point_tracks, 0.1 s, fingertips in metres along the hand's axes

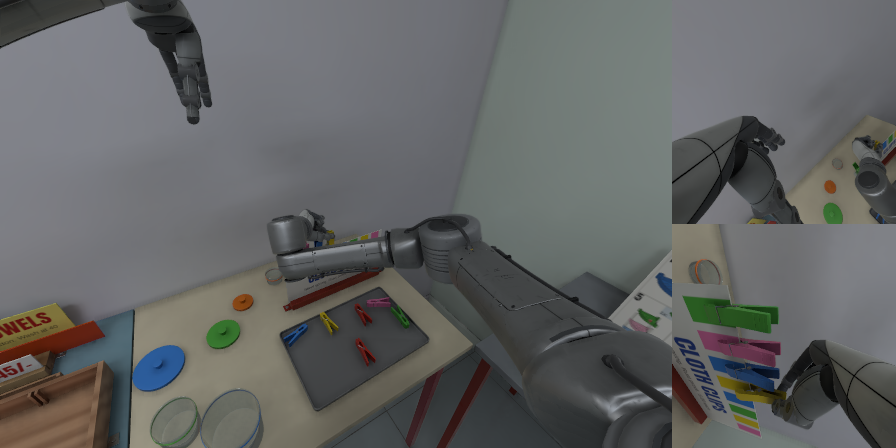R -23 28 842, 73 22 65, -49 -49 72, 2, tips 17 38 134, 18 62 135, 7 49 67, -11 46 60. L -221 -192 460, 0 83 56, 33 53 -79, 104, tips 9 10 133, 25 -112 135, 7 -113 135, -11 -113 131. Base. Camera 736, 0 -83 -56
0: (294.3, 223.4, 0.764)
1: (329.1, 234.3, 0.834)
2: (325.7, 230.6, 0.849)
3 thumb: (0.017, 0.038, 0.134)
4 index: (0.018, 0.062, 0.135)
5 middle: (0.007, 0.049, 0.067)
6 ring: (-0.011, 0.046, 0.060)
10: (176.2, 13.7, 0.394)
11: (196.7, 113.7, 0.412)
12: (200.8, 98.5, 0.509)
13 thumb: (0.009, 0.010, 0.133)
14 index: (0.025, -0.112, 0.135)
15 middle: (0.007, -0.113, 0.135)
16 ring: (-0.011, -0.113, 0.131)
base: (0.000, 0.000, 0.000)

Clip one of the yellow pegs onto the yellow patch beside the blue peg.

0: (294.6, 226.2, 0.769)
1: (328.9, 236.6, 0.840)
2: (325.8, 233.1, 0.854)
3 thumb: (0.017, 0.052, 0.129)
4 index: (0.020, 0.048, 0.130)
